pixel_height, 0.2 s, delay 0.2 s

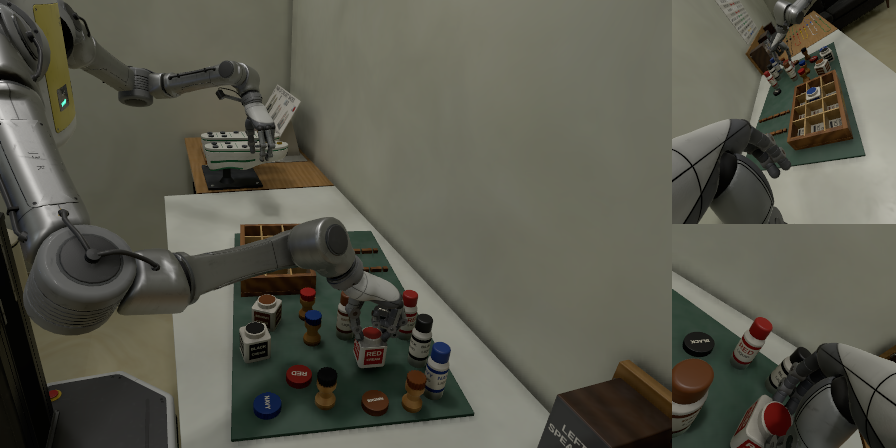R 111 545 688, 3 100 1, 98 -3 18, 31, tips 14 24 134, 26 73 136, 7 71 135, -11 44 65. L -209 425 1368, 0 100 0, -64 0 77, 60, tips 12 -13 134, 26 -89 136, 7 -89 135, -11 -44 71. Base. Camera 636, 3 43 90, 100 -7 0

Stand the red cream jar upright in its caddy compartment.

R371288177500500500485t501516497i499493498m500494498r500502496 L257152211500500500501t500500500i500500500m500500500r500500500 B500500500
